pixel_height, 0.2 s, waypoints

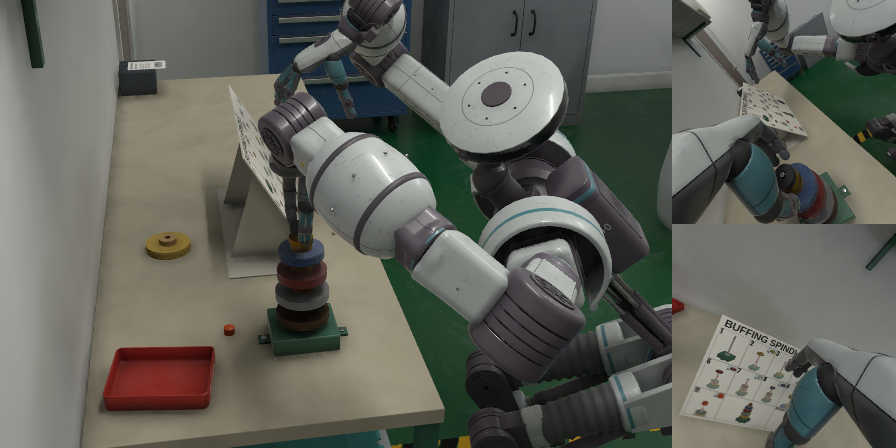R -39 674 1766, 0 100 0, -100 0 9, 119, tips 21 -14 152, 30 130 154, 6 130 154. L -57 726 1360, 1 100 -1, 16 -1 -99, 55, tips 22 -20 153, 34 -96 155, 9 -96 155. Camera 961, 0 47 88, 100 0 0

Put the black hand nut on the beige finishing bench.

R316108287t500500500i500500500m500500500 L301222235500500500493t500495500i500504500m500504500
